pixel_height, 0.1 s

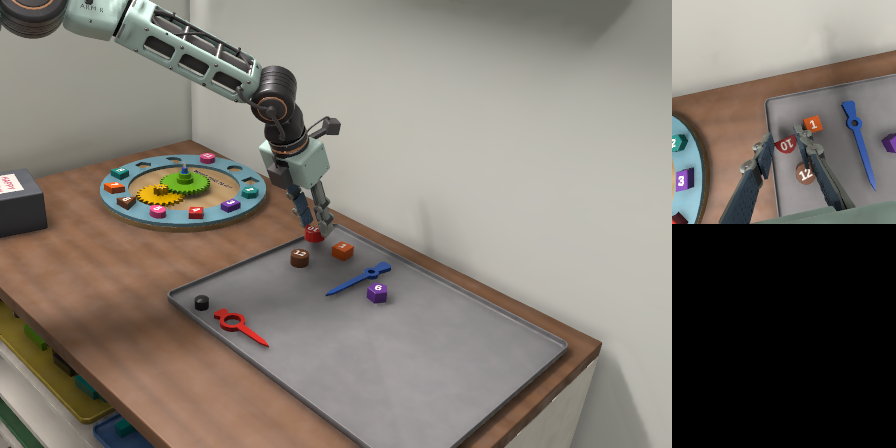R 7 576 1110, 27 91 33, 78 0 -63, 36. Base. Camera 639, 4 46 89, 100 -8 0

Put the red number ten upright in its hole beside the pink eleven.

R304218077500473501464 B500500500
